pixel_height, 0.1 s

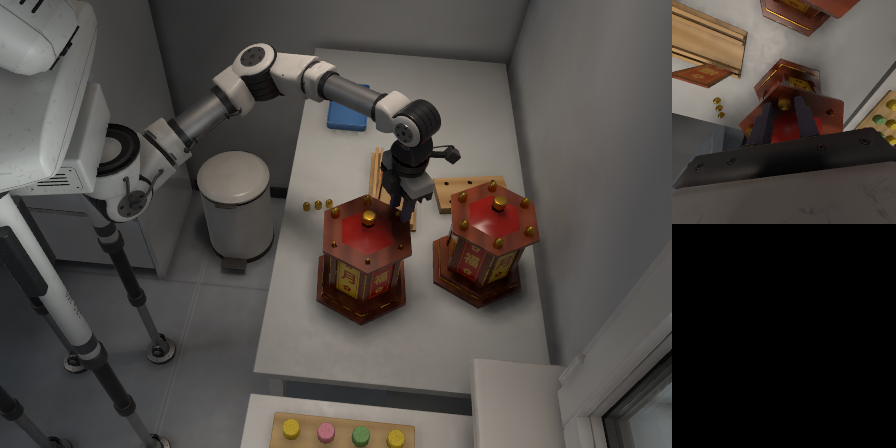R 159 891 759, 0 100 -1, 47 -1 -88, 30. Base. Camera 1102, 3 78 63, 100 -3 0

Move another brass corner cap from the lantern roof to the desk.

R399212197
